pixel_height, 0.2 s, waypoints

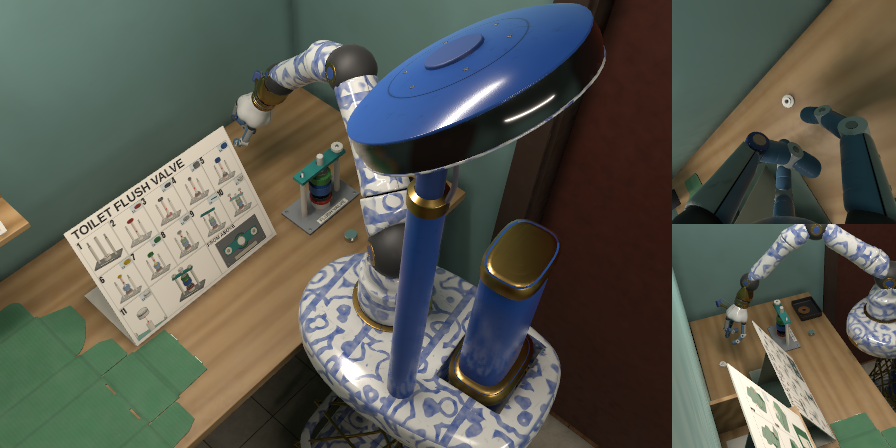R -240 1353 1386, -48 85 23, 77 53 -36, 43, tips 0 29 102, 26 15 146, -26 15 146. Base. Camera 1472, 0 78 63, 100 0 0

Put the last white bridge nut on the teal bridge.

R226137080505496511499t500500500i500500500m501500500 B500500500
